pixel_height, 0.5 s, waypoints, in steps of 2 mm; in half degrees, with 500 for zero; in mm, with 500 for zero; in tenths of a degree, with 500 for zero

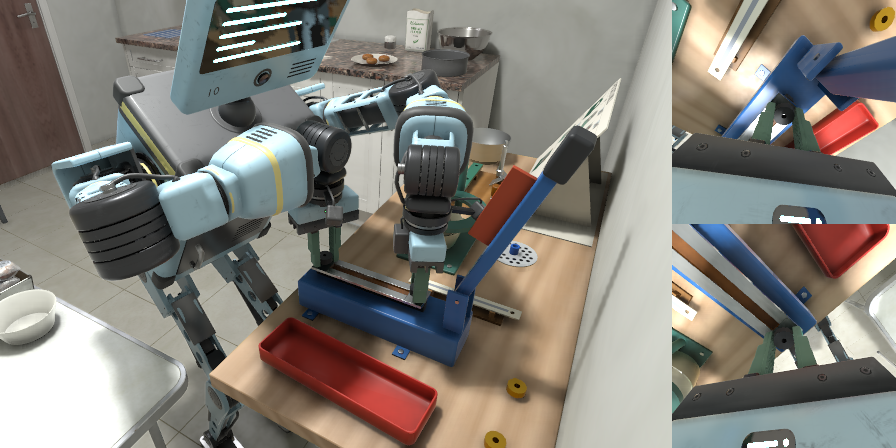R -25 484 668, 0 100 -1, -90 0 -44, 25. L 128 483 577, 0 100 0, -6 0 -100, 25. Base. Camera 1434, -1 53 85, 100 1 0

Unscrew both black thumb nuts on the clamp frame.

R324255475500372501498 L417287475500373500498 B500500500
